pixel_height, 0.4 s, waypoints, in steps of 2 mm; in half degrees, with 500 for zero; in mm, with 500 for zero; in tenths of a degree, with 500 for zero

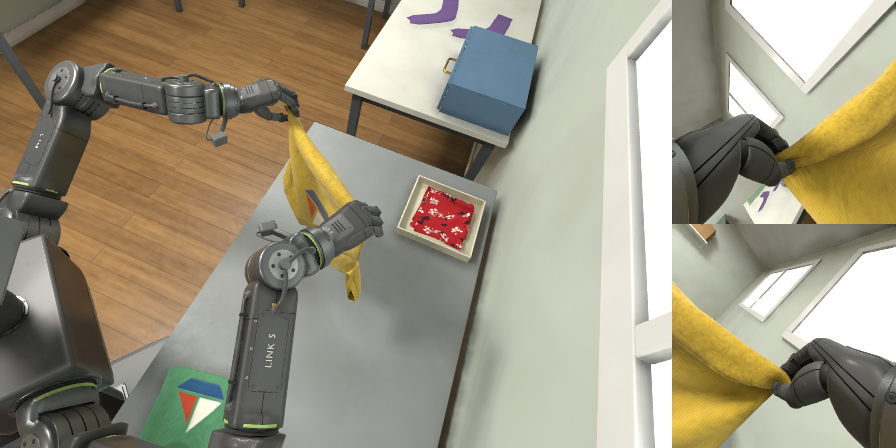R 105 551 358, 53 74 41, 59 -67 46, 1, tips 15 35 103, 17 50 106, 3 47 105, -11 43 102, -23 45 92. L -39 551 609, 62 74 24, -69 67 -28, 4, tips 12 -34 103, 17 -51 105, 3 -50 105, -11 -45 102, -23 -47 92. Base. Camera 1797, 8 84 54, 99 -10 0

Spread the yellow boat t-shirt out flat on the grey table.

R384211614504497495499t500510496i500490497m500497499r500500500l500500500 L300117614501489499496t502491497i500508497m500503499r500500500l500500500 B500500500
